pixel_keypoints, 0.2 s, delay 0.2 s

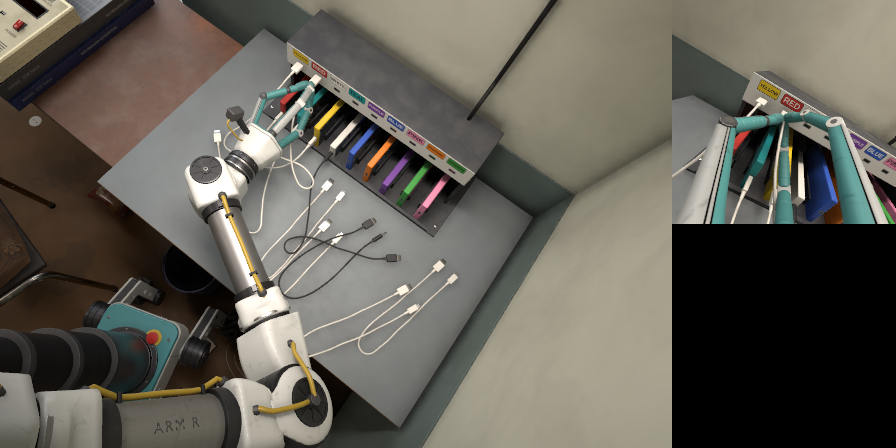R -55 -268 814, 53 -77 37, 84 53 -10, 0, tips 0 -7 198, 6 2 198, -6 4 198. Base. Camera 841, 8 -31 -95

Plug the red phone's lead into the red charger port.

R440353501465281502487301498t500521491i473485486m528484485 B500500500
